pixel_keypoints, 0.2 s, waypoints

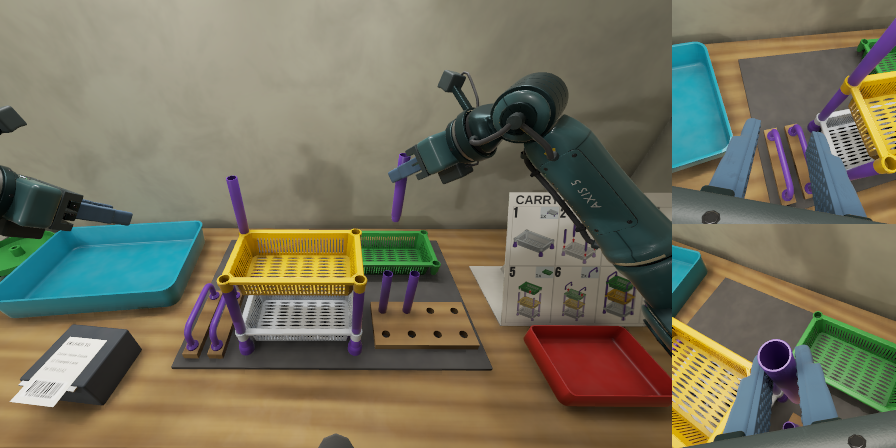R 114 -89 496, -48 19 86, 77 -38 52, 19. L -343 -15 434, 30 15 94, 91 25 -33, 37. Base. Head 0 36. Camera 1352, 0 -81 -59

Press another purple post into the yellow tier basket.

R591365524534414524545408514 L166454500288490500265477500 B500500500 E500500
